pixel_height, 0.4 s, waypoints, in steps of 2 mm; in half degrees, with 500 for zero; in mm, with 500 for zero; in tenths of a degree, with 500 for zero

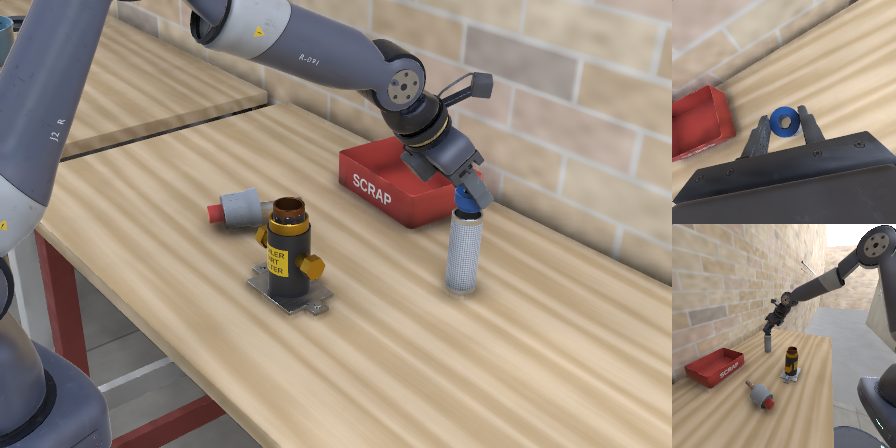R 188 505 1005, 55 79 29, 44 2 -90, 41. Base. Camera 1509, 1 49 87, 100 -2 0

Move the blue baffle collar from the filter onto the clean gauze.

R468199494500500500494 B500500500
